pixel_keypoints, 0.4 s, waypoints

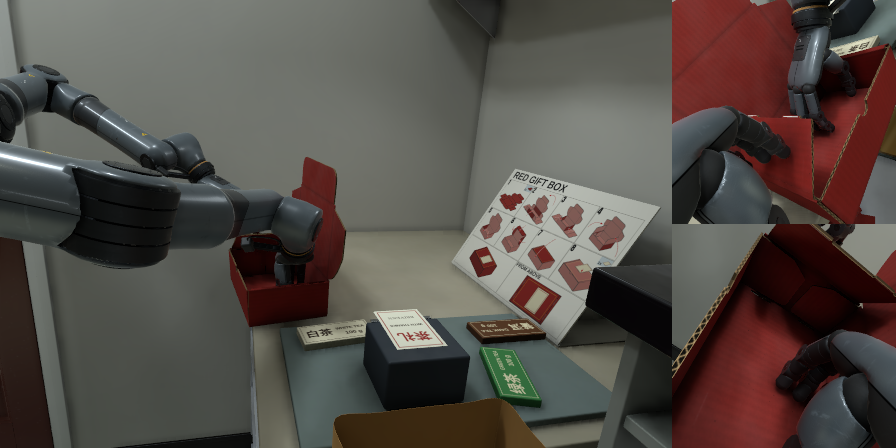R -104 153 891, -5 96 28, -14 -29 95, 64, tips 17 6 123, 27 86 125, 6 86 124, -16 87 121. L -244 17 997, 10 97 23, -96 3 29, 96, tips 16 12 122, 28 -96 126, 6 -106 125, -18 -106 121. Base. Camera 1275, 5 -96 -27

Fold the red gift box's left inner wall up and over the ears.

R451537502450632505448606498t500502501i500499501m500499501r500501500 L398442500388517508420523488t500490501i500503499m500508500r500507500 B500500500
